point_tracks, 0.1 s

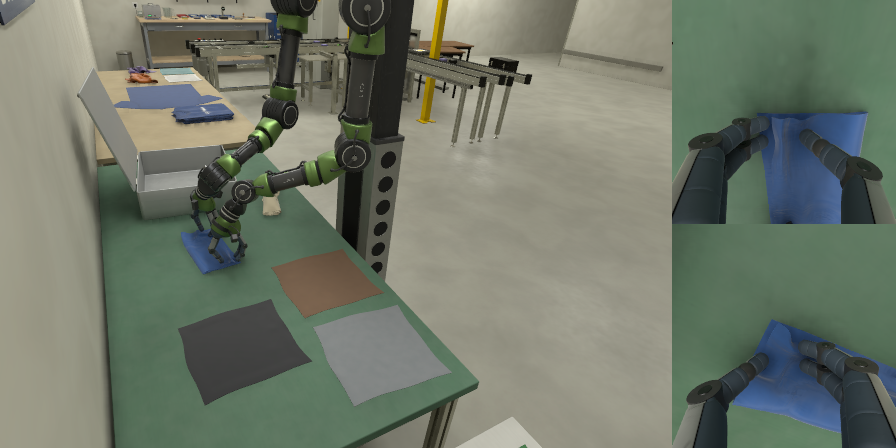R -462 20 1484, -4 86 51, 88 27 -39, 32, tips 0 -25 146, 12 24 146, -12 24 147. L -346 107 1346, -4 86 51, -89 20 -41, 33, tips 0 26 145, 12 -24 146, -12 -24 147. Base. Camera 817, 4 -86 -51
0: (201.8, 198.9, 1.423)
1: (200.4, 226.6, 1.495)
2: (211.5, 230.7, 1.474)
3: (0.000, -0.025, 0.146)
4: (0.012, 0.024, 0.146)
5: (-0.012, 0.024, 0.147)
10: (224.8, 224.4, 1.284)
11: (220.1, 257.9, 1.335)
12: (236.3, 254.2, 1.356)
13: (0.000, 0.026, 0.145)
14: (0.012, -0.024, 0.146)
15: (-0.012, -0.024, 0.147)
base: (0.000, 0.000, 0.000)

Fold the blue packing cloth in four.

0: (201.1, 198.8, 1.425)
1: (199.4, 226.4, 1.497)
2: (211.0, 230.7, 1.476)
3: (0.000, -0.027, 0.146)
4: (0.012, 0.026, 0.147)
5: (-0.012, 0.026, 0.147)
10: (225.9, 224.4, 1.285)
11: (220.8, 258.1, 1.336)
12: (237.6, 254.2, 1.358)
13: (0.000, 0.027, 0.145)
14: (0.012, -0.025, 0.146)
15: (-0.012, -0.025, 0.147)
